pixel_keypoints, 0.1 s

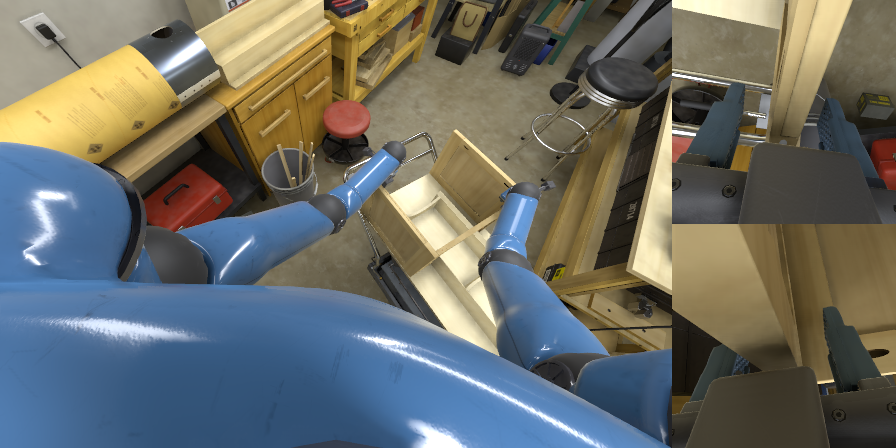R 661 -68 888, 49 8 87, -51 -78 36, 61. L 153 -149 927, -9 28 96, -86 47 -22, 61. Base. Camera 1535, 0 -42 -91

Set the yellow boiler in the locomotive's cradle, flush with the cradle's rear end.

R679464498 L546418498529449498546435498 B500500500
